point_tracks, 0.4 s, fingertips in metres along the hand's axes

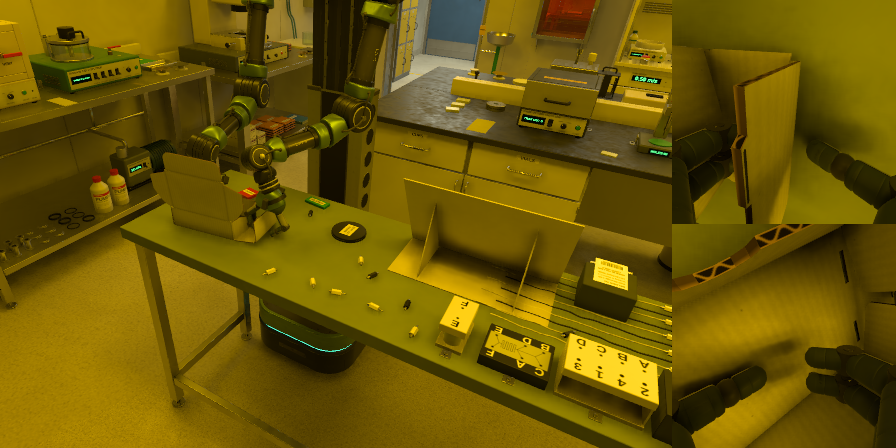R -372 -8 1419, 28 93 22, 69 -3 -72, 30, tips 0 -22 127, 12 25 131, -12 24 131. L -218 25 1379, -25 82 52, 89 41 -21, 34, tips 0 26 131, 12 -25 132, -12 -25 132. Base. Camera 1608, 4 -85 -52
0: (203.0, 183.9, 1.392)
1: (212.2, 220.7, 1.437)
2: (220.2, 220.1, 1.401)
3 thumb: (0.000, -0.022, 0.127)
4 index: (0.012, 0.025, 0.131)
5 middle: (-0.012, 0.024, 0.131)
10: (270.4, 197.9, 1.317)
11: (271.1, 235.0, 1.373)
12: (255.8, 227.6, 1.385)
13 thumb: (0.000, 0.026, 0.131)
14 index: (0.012, -0.025, 0.132)
15 middle: (-0.012, -0.025, 0.132)
base: (0.000, 0.000, 0.000)

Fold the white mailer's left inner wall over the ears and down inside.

0: (203.1, 185.1, 1.396)
1: (211.3, 221.8, 1.447)
2: (221.7, 221.1, 1.399)
3 thumb: (0.000, -0.037, 0.134)
5 middle: (-0.012, 0.025, 0.131)
10: (270.3, 198.0, 1.317)
11: (273.2, 236.1, 1.372)
12: (253.5, 226.7, 1.386)
13 thumb: (0.000, 0.034, 0.131)
14 index: (0.012, -0.033, 0.132)
15 middle: (-0.012, -0.033, 0.132)
